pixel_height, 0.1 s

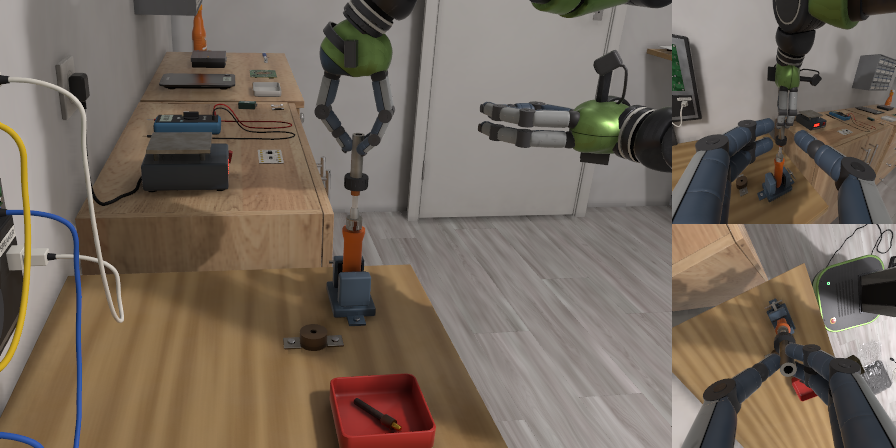R 35 247 842, 4 100 -3, 98 -5 -18, 4, tips 0 -11 145, 12 10 146, -12 11 147. L 198 190 775, -93 2 38, 38 1 93, 22, tips 0 20 146, 12 -19 147, -12 -19 146. Camera 491, 1 40 92, 100 -4 0

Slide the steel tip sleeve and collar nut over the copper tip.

R354150230500500500496t500508497i500494498m500490496 L495115301500500500501t500500500i500500500m500500500
